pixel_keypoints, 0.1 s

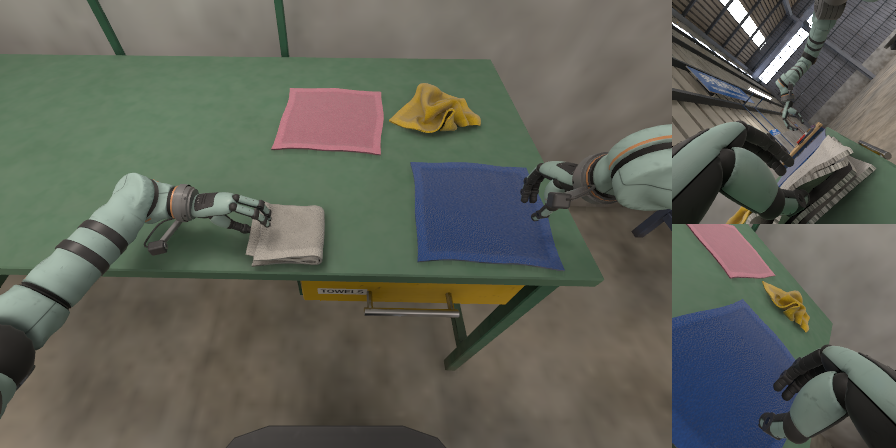R 328 -30 544, 0 60 80, 1 -80 60, 25, tips 13 20 104, 18 58 105, 3 58 105. L -141 3 595, 71 43 56, -70 41 58, 27, tips 13 -20 104, 18 -59 105, 4 -59 105. Base. Head 0 45. Camera 1342, 0 -60 -80

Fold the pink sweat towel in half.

R736388500700490497690455503t500500500 L348451491403506497419491500t500500500i500500500m500500501 B500500500 E500501
